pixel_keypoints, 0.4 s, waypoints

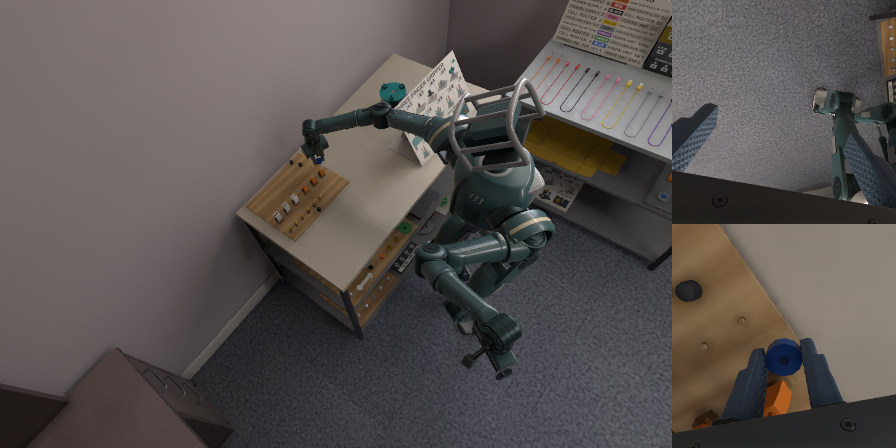R -78 -288 1929, 14 49 86, 86 -50 14, 29. L 394 336 1104, 15 50 85, -34 -79 52, 110. Base. Camera 1548, -15 -50 -85

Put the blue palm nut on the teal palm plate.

R494345498496378497501369500 L658674500 B500500500
